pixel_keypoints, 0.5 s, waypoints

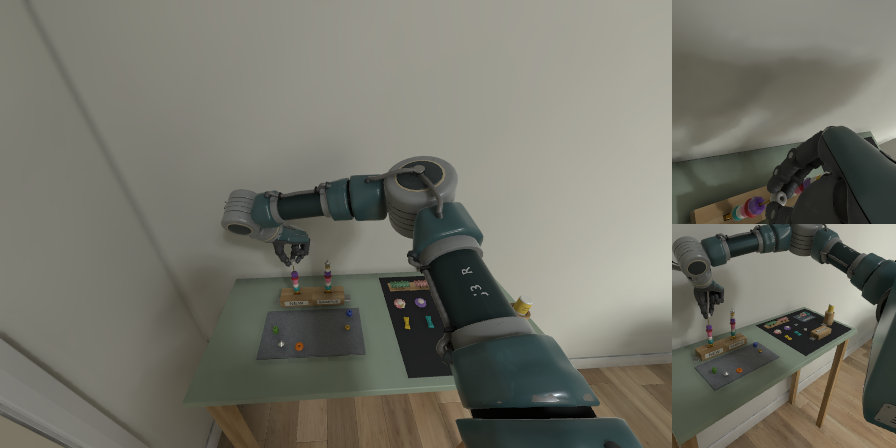R -119 97 614, 1 85 53, 67 -40 63, 7, tips 15 33 124, 24 54 125, 7 57 125, -10 42 60, -21 41 54. Base. Camera 572, 0 -85 -53

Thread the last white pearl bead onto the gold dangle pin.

R452505520454561523459556514t499506499i500499500m500495498r500500500l501499500 B500500500
